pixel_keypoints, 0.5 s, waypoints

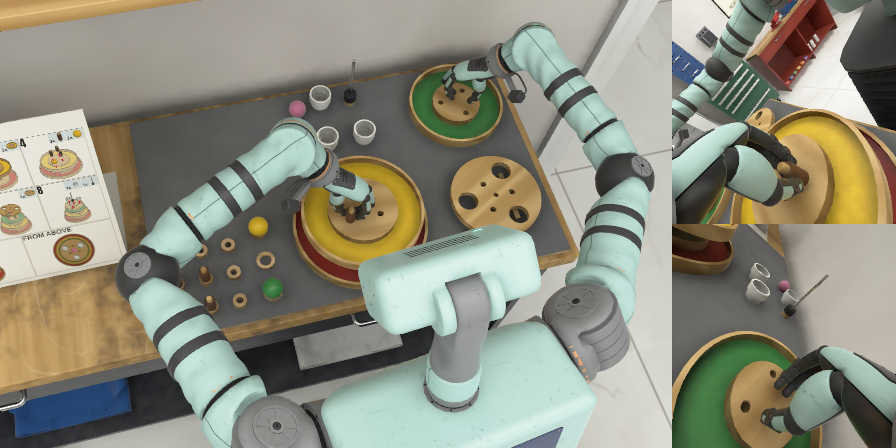R 251 -254 1453, -3 45 89, -94 -31 13, 24, tips 12 21 105, 17 57 105, 3 58 105. L 24 -21 1260, -3 47 88, -100 -4 -1, 11, tips 13 -28 104, 20 -54 105, 5 -51 105. Base. Camera 1226, 5 -45 -89

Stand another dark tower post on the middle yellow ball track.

R635251500635315500612304500t500500500i499500500m500500500 L516426501505480501520480501
